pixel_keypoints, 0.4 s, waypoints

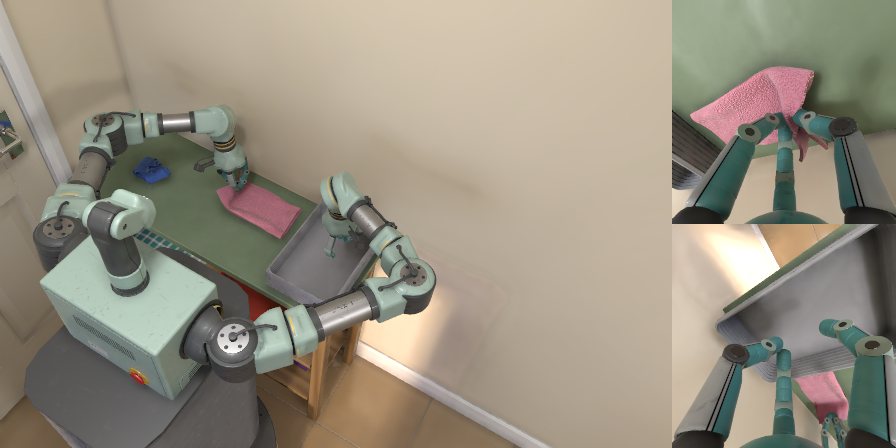R 17 37 1549, 3 47 88, -100 0 3, 32, tips 0 -10 147, 46 26 147, -9 5 147. L -286 -112 1734, 10 68 73, -86 -31 41, 4, tips 0 19 147, 5 0 148, -6 -1 149. Base. Camera 1388, 7 -61 -79

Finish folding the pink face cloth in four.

R504487500514520500497520500t500499500i499500500m500500501 L416402473420447475430452473t500488495i480508488m520510487 B500500500
